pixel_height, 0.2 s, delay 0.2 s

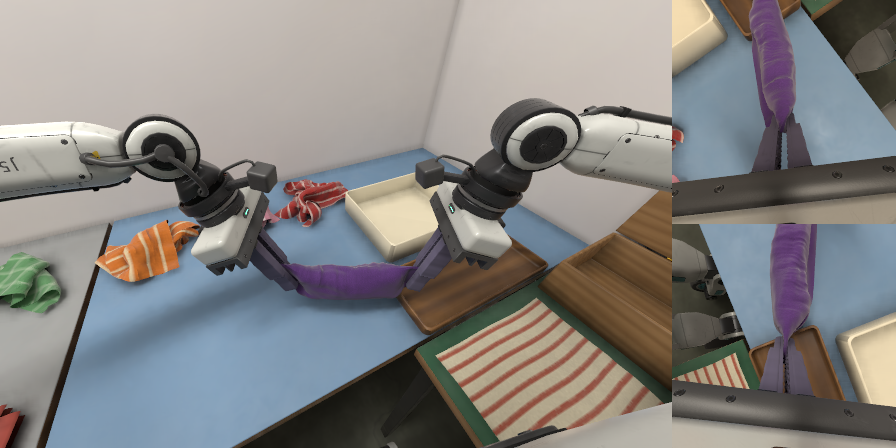R 135 349 245, -26 97 -2, 7 4 100, 4. L -80 348 246, 39 92 2, -1 2 -100, 8. Base. Head -15 42. Camera 427, 0 67 74, 100 0 0

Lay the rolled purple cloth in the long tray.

R414279078500500500499 L288278079500500500499 B500500485 E500500
